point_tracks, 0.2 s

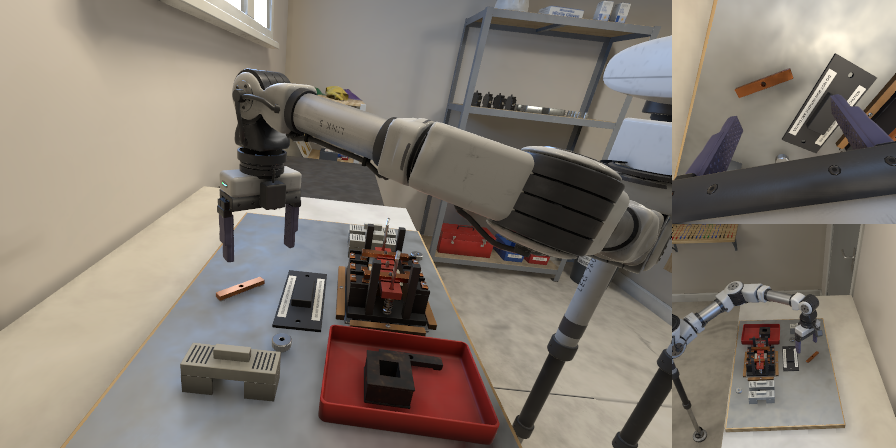R -120 34 550, -10 92 38, 78 -16 60, 95. Base. Camera 364, 10 -92 -38
0: (261.1, 170.9, 0.505)
1: (224.5, 252.3, 0.516)
2: (290.7, 237.9, 0.584)
base: (0.000, 0.000, 0.000)

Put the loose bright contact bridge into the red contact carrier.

0: (244.0, 184.1, 0.510)
1: (209.0, 265.7, 0.517)
2: (273.4, 247.7, 0.593)
